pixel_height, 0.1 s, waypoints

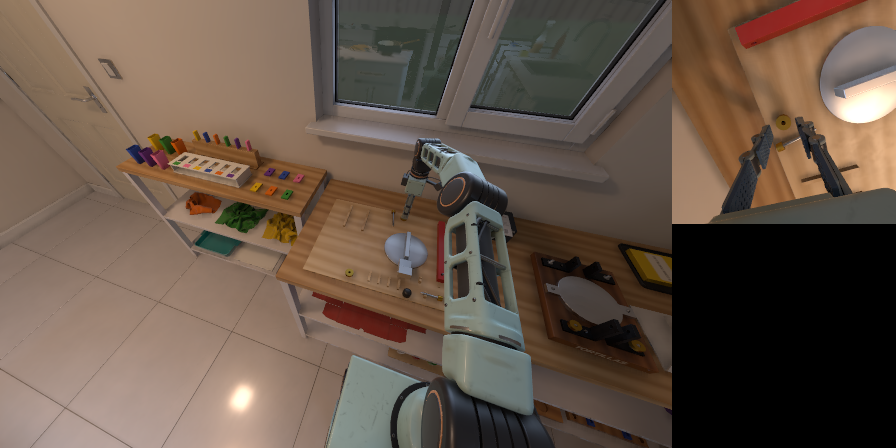R 295 663 663, 0 100 0, -37 0 -93, 42. Base. Camera 730, 0 75 66, 100 0 0

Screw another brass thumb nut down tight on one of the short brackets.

R405212050500500500500 B500501500
